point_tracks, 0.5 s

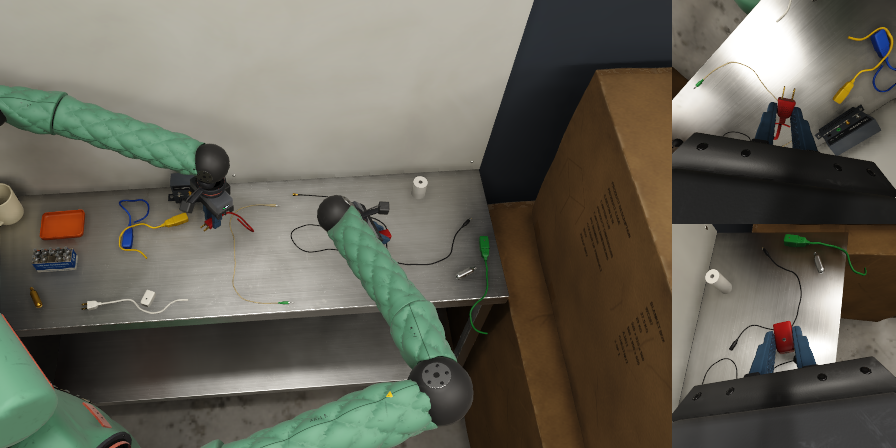R 114 26 1709, 54 23 81, 40 78 -49, 24. L -306 -11 1694, -11 60 79, -67 -63 38, 21. Camera 1624, 2 -53 -85
0: (355.6, 222.5, 1.612)
1: (376.6, 226.6, 1.720)
2: (384.2, 240.5, 1.698)
10: (210.2, 187.5, 1.598)
11: (206.9, 213.3, 1.701)
12: (216.8, 223.6, 1.686)

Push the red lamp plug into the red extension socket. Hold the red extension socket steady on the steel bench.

0: (335.9, 243.9, 1.570)
1: (351.2, 238.9, 1.684)
2: (357.6, 243.6, 1.678)
10: (273.6, 177.2, 1.607)
11: (269.7, 207.6, 1.704)
12: (276.4, 211.2, 1.698)
